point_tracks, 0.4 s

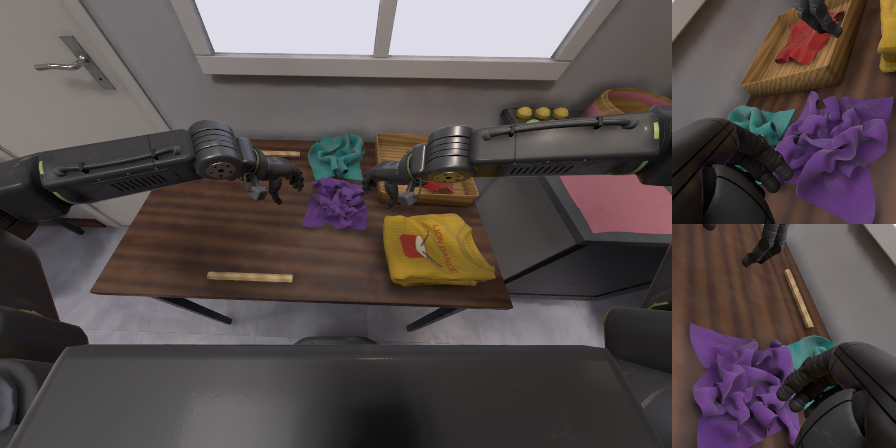R 99 -63 525, 0 53 85, -68 -62 39, 52, tips 13 8 104, 18 72 105, 3 72 105, -10 72 102, -23 74 91. L -113 -72 532, 0 53 85, -68 62 -39, 44, tips 13 -11 105, 17 -69 106, 3 -68 105, -11 -68 102, -23 -69 93. Base. Head 0 58. Camera 1336, 0 -53 -85
0: (387.5, 155.9, 0.424)
1: (389.3, 205.2, 0.511)
2: (366.1, 187.7, 0.539)
3: (0.013, 0.008, 0.104)
4: (0.018, 0.072, 0.105)
5: (0.003, 0.072, 0.105)
6: (-0.010, 0.072, 0.102)
7: (-0.023, 0.074, 0.091)
10: (276.5, 152.0, 0.430)
11: (276.9, 200.4, 0.519)
12: (297.6, 185.0, 0.544)
13: (0.013, -0.011, 0.105)
14: (0.017, -0.069, 0.106)
15: (0.003, -0.068, 0.105)
16: (-0.011, -0.068, 0.102)
17: (-0.023, -0.069, 0.093)
base: (0.000, 0.000, 0.000)
head: (0.002, 1.011)

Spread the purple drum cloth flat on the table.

0: (370.8, 170.0, 0.484)
1: (371.1, 210.9, 0.574)
2: (358.6, 196.4, 0.599)
3: (0.013, 0.019, 0.104)
4: (0.018, 0.062, 0.105)
5: (0.003, 0.064, 0.105)
6: (-0.010, 0.064, 0.102)
7: (-0.023, 0.066, 0.092)
10: (296.2, 165.7, 0.491)
11: (295.6, 206.9, 0.580)
12: (309.7, 192.5, 0.606)
13: (0.013, -0.016, 0.104)
14: (0.017, -0.066, 0.105)
15: (0.003, -0.065, 0.105)
16: (-0.011, -0.066, 0.102)
17: (-0.024, -0.071, 0.091)
head: (0.003, 1.010)
